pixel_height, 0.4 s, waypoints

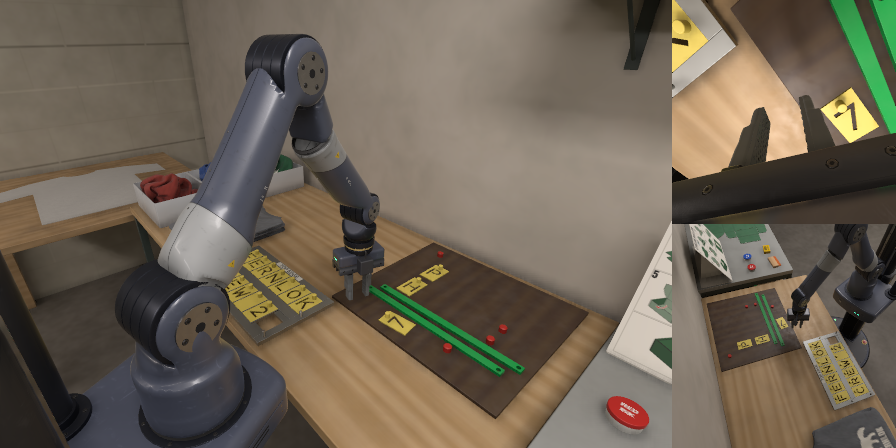R 45 547 730, -1 100 0, 92 1 38, 32. Base. Camera 625, -1 45 89, 100 1 0

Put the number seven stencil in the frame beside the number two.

R382298064500459500500 B500500500
